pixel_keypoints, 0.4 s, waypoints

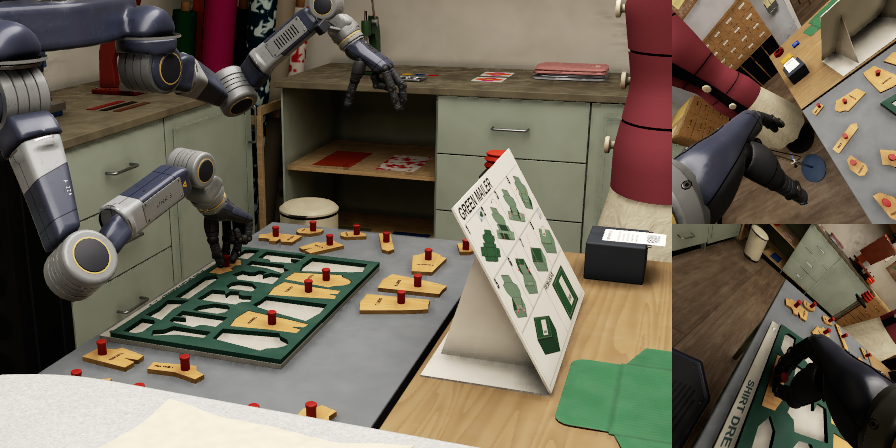R -218 67 1796, 3 96 28, 44 -26 86, 14, tips 15 30 124, 24 58 125, 6 61 125, -10 41 63, -21 39 57. L 82 -264 2004, 1 96 29, -93 -10 34, 96, tips 15 12 123, 23 -106 124, 6 -106 125, -10 -40 66, -21 -39 60. Base. Camera 612, -1 -96 -29

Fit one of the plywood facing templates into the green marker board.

R384449496381543492395532500t500493500i500511500m500508500r500500503l500500501 L536236500511317500561321500t500500500i500500500m499500500r500500500l500500501 B500500500
